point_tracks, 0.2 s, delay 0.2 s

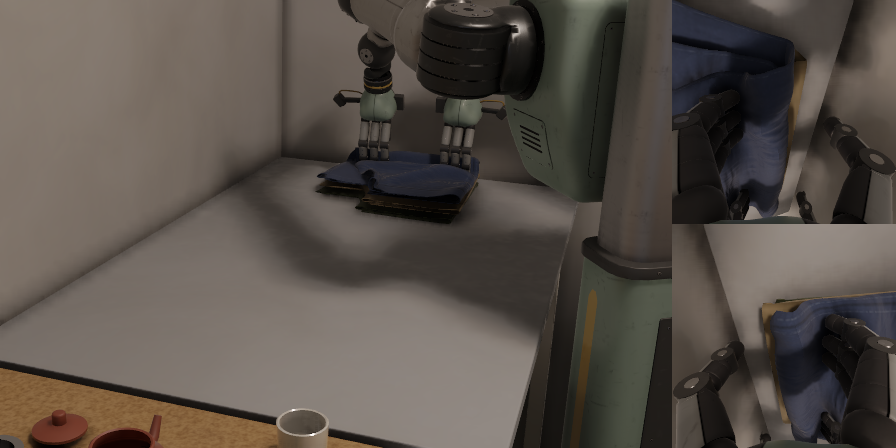R 266 -139 1888, 2 88 47, -33 45 -83, 84, tips 0 -53 145, 23 50 147, 0 49 147, -23 50 147. L 98 -165 1932, 7 80 59, 26 -59 77, 89, tips 0 53 145, 23 -53 147, 0 -54 147, -23 -54 147. Base. Camera 1311, 3 -95 -32
0: (462.7, 104.2, 1.832)
1: (465.4, 148.1, 1.931)
2: (454.7, 167.4, 1.845)
3: (0.000, -0.053, 0.145)
4: (0.023, 0.050, 0.147)
5: (0.000, 0.049, 0.147)
6: (-0.023, 0.050, 0.147)
10: (377.8, 97.9, 1.861)
11: (385.5, 134.0, 1.974)
12: (374.3, 160.3, 1.890)
13: (0.000, 0.053, 0.145)
14: (0.023, -0.053, 0.147)
15: (0.000, -0.054, 0.147)
16: (-0.023, -0.054, 0.147)
base: (0.000, 0.000, 0.000)

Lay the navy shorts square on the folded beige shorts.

0: (462.5, 103.9, 1.833)
1: (465.5, 147.6, 1.933)
2: (454.8, 167.1, 1.847)
4: (0.023, 0.049, 0.147)
5: (0.000, 0.050, 0.147)
6: (-0.023, 0.048, 0.147)
10: (377.0, 101.7, 1.862)
11: (385.1, 136.8, 1.975)
12: (373.9, 163.7, 1.894)
14: (0.023, -0.052, 0.147)
15: (0.000, -0.053, 0.147)
